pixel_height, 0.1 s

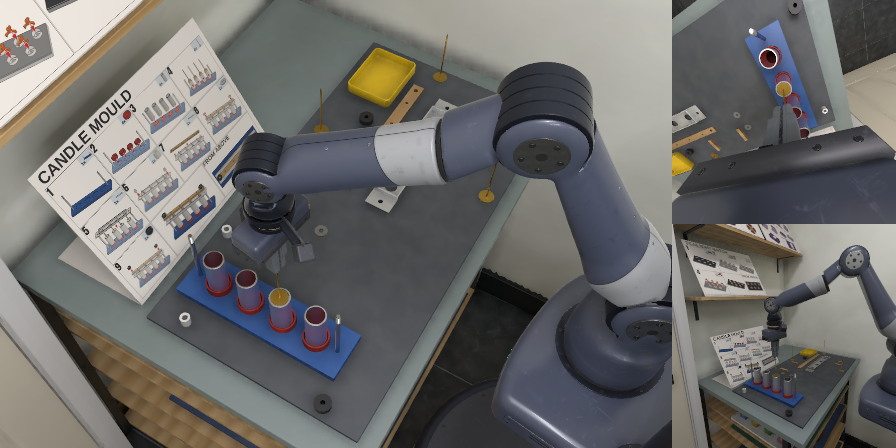R -80 947 568, 0 100 0, -62 0 -78, 2. Base. Camera 1166, 1 83 56, 100 -1 0

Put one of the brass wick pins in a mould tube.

R275263214500500500498 B500500500
